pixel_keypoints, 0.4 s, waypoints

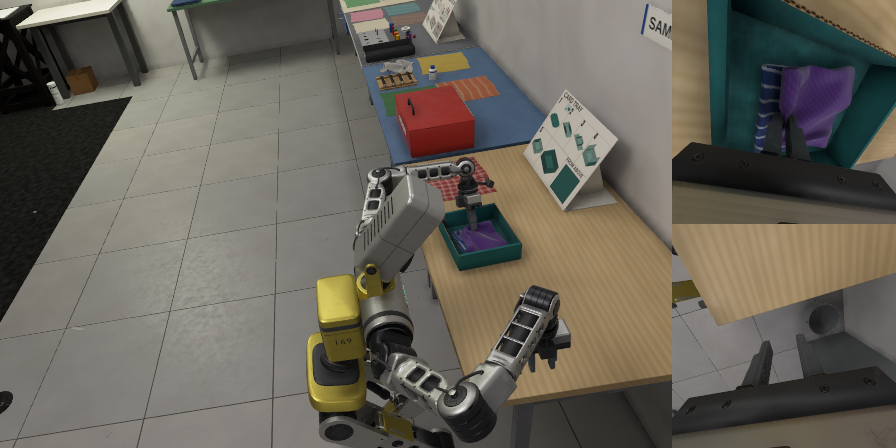R 475 324 1223, 23 77 59, 97 -21 -11, 33. L 475 7 1835, 19 95 25, 7 24 -97, 7. Base. Camera 2006, -15 -79 -59

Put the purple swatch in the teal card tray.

L631452501635503504634501498 B500500500
